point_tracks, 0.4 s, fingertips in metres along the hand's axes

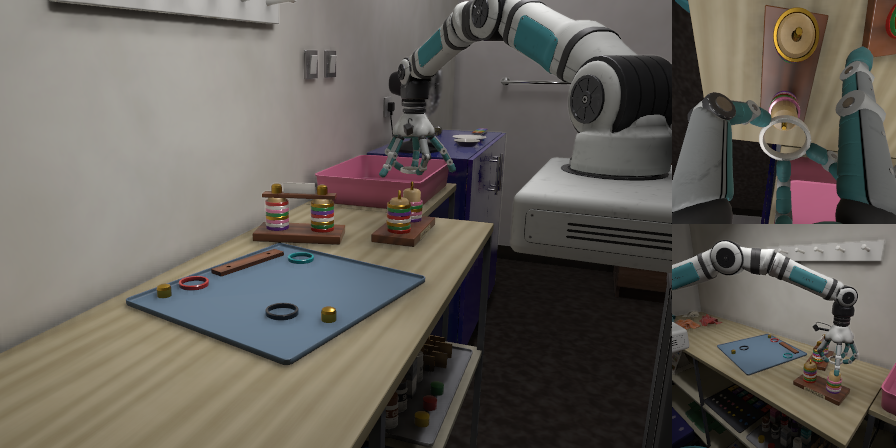R 201 -140 1578, 0 97 25, -36 -24 90, 54, tips 0 -37 138, 101 -33 139, 20 28 135, -20 27 134, -100 -32 139. Base. Camera 443, 0 -96 -27
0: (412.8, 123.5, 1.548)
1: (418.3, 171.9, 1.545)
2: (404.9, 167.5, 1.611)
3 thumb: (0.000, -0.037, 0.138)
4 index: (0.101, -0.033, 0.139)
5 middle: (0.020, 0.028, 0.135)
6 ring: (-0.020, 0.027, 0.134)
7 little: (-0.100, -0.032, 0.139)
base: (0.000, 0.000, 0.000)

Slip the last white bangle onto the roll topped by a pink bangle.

0: (413.7, 128.9, 1.554)
1: (417.6, 176.7, 1.559)
2: (407.1, 172.9, 1.612)
3 thumb: (0.000, -0.032, 0.136)
4 index: (0.105, -0.034, 0.135)
5 middle: (0.019, 0.025, 0.134)
6 ring: (-0.019, 0.025, 0.134)
